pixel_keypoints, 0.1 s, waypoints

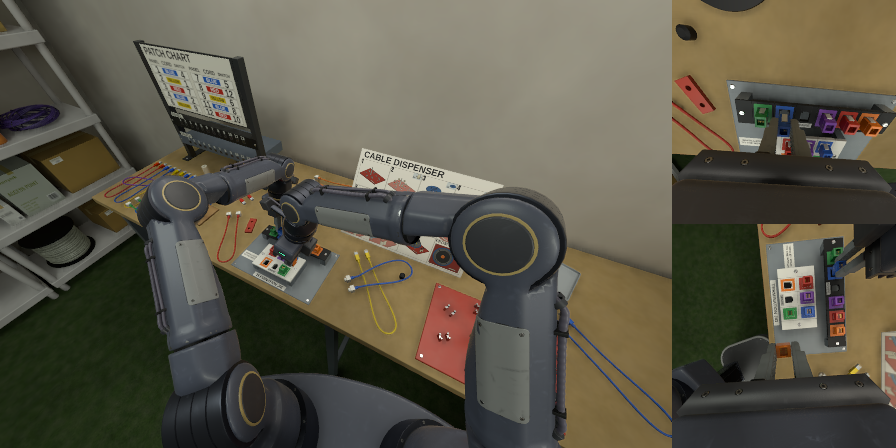R -112 85 637, -24 56 79, 46 -65 60, 20. L -181 17 836, -9 80 60, 89 33 -31, 16. Base. Camera 691, 0 -68 -73

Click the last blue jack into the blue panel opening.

R461511500453552510458544491 L444461505448509508443505502 B500501500
